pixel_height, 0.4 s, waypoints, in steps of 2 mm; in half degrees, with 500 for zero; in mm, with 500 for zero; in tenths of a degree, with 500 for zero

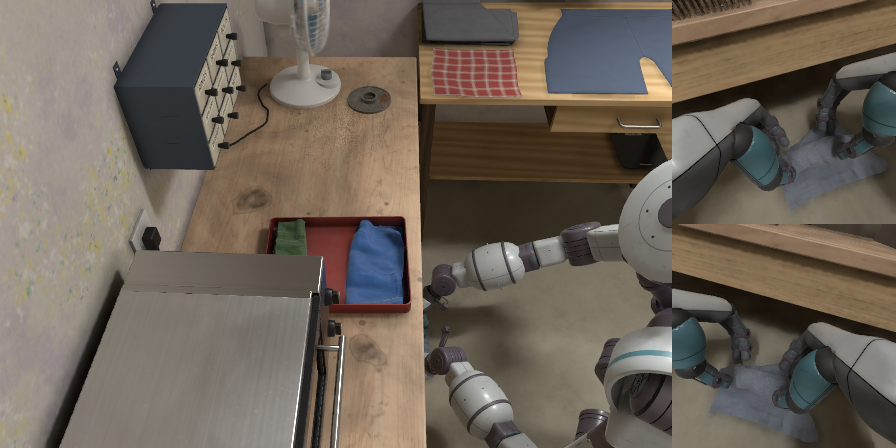R 184 1792 1096, 6 93 -35, -99 10 10, 37, tips 21 29 153, 30 87 155, 6 87 155. L 178 1798 995, 12 93 35, 99 -11 -6, 37, tips 21 -29 153, 30 -86 155, 6 -86 154. Base. Camera 1855, -3 74 67, 100 4 0

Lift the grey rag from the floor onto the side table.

R406340022499499500501t500500500i500499500m500500500 L408367020t500500500i500500500m500500500 B500500500
